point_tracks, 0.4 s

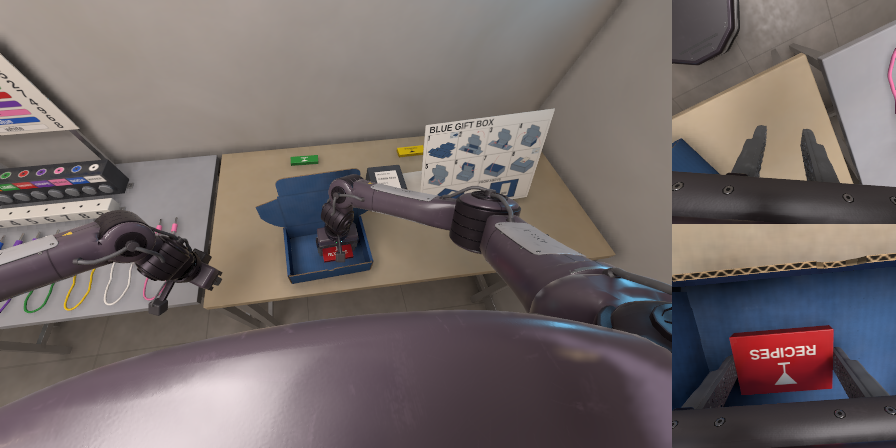R 3 82 825, 0 49 87, -98 16 -9, 94. L -328 139 662, -5 37 93, -92 -38 10, 35. Base. Camera 775, 0 -49 -87
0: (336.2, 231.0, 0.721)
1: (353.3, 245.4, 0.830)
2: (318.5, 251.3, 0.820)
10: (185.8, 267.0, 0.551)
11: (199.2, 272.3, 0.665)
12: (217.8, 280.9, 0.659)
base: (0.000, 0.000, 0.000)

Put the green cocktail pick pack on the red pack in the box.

0: (336.2, 230.9, 0.721)
1: (355.0, 245.0, 0.831)
2: (316.9, 251.4, 0.819)
10: (185.9, 266.9, 0.551)
11: (199.2, 272.3, 0.665)
12: (217.8, 280.8, 0.659)
